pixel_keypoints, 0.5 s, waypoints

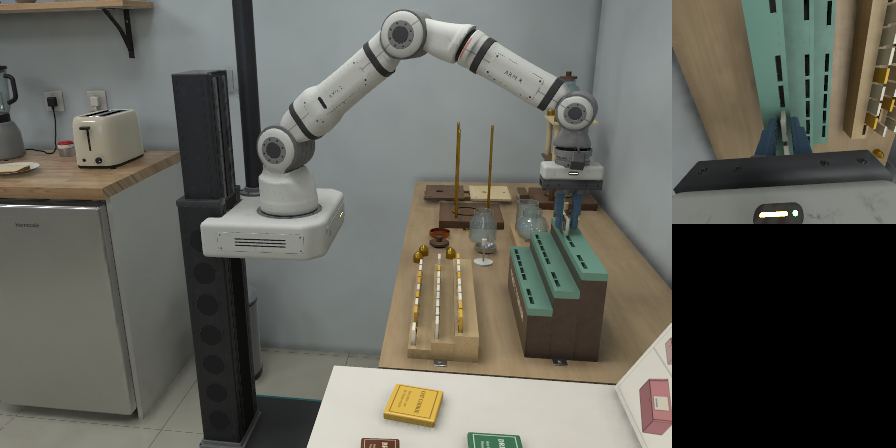R 468 -4 1212, 3 95 31, -98 -3 18, 18. Base. Camera 577, -3 -95 -31

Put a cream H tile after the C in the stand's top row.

R733390493 B500500500
